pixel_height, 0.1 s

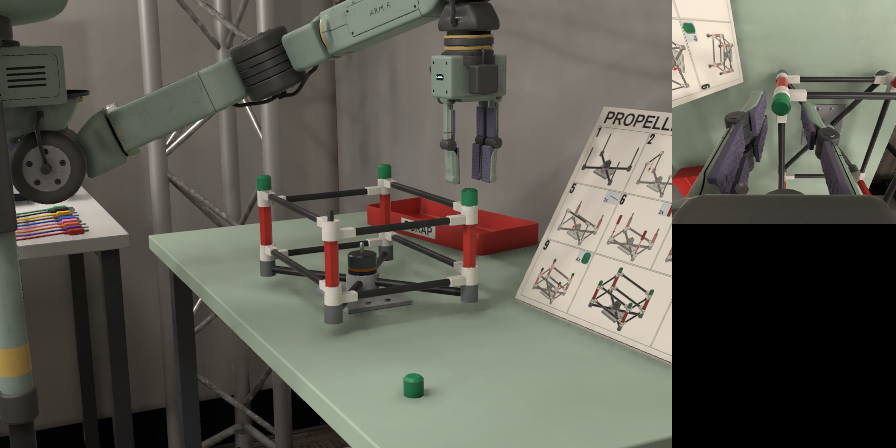R 169 189 1223, 0 100 0, -92 0 -39, 34. Base. Camera 389, -1 21 98, 100 3 0

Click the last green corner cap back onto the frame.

R465164208500496500502
